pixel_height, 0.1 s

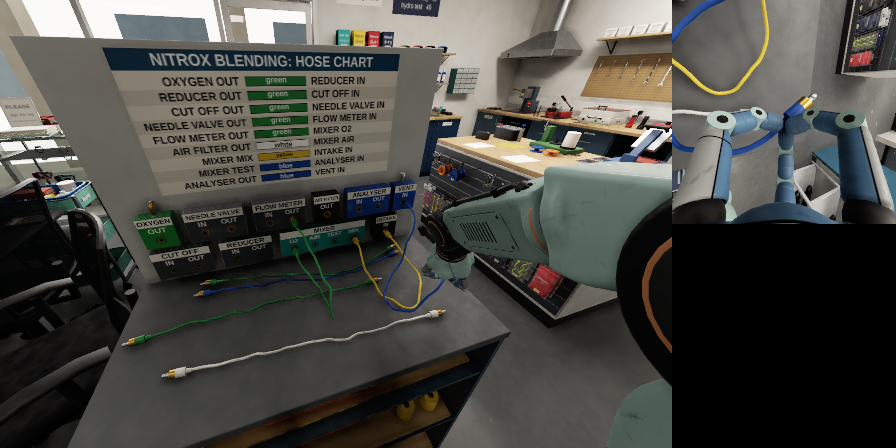R 282 438 459, 30 86 40, 95 -26 -15, 4, tips 0 -10 132, 9 5 127, -6 6 132. Base. Head -17 32. Camera 562, 0 53 85, 100 0 0

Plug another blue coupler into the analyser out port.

R435263137499481501496t500509494i497498499m512491490 B500500500
